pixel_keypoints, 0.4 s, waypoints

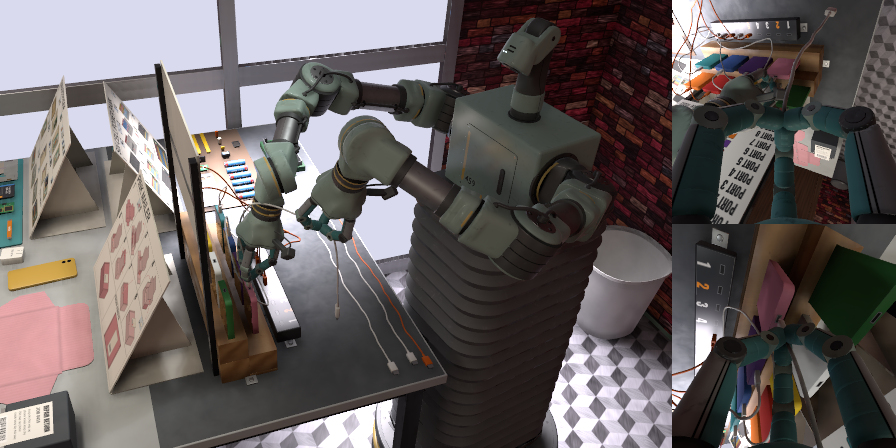R -177 101 1412, -27 81 52, -95 -12 -30, 0, tips 0 -5 147, 8 3 147, -9 4 147. L -28 6 1226, -32 53 79, 63 74 -24, 0, tips 0 7 134, 7 -4 134, -6 -3 134. Base. Camera 1116, 3 -81 -59

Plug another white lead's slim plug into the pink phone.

R429510507421580507412579507t500507496i488494493m512494493 L505447500488512499479496500t500494495i492505494m508505494 B500500500
